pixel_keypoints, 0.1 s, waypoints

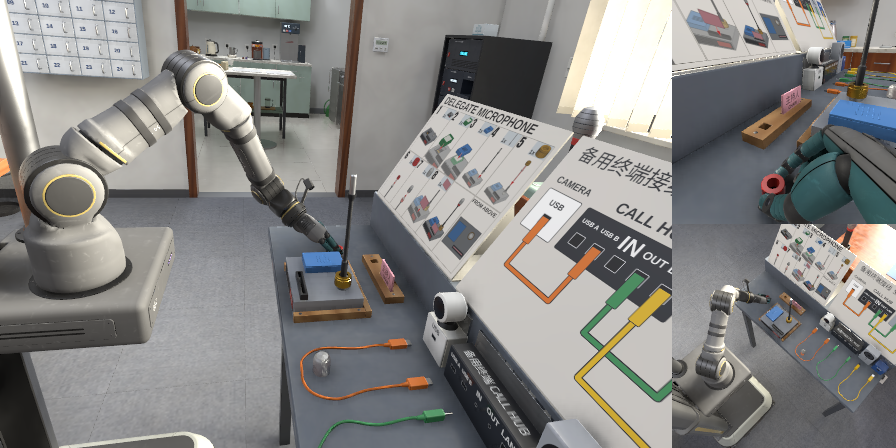R 2 58 960, 59 57 57, 39 41 -82, 9, tips 13 23 105, 13 54 106, 5 37 62. Base. Camera 1266, 8 -90 -42

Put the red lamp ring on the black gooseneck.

R468488496498527493501534501t501514497i502487496m500500496 B501501500
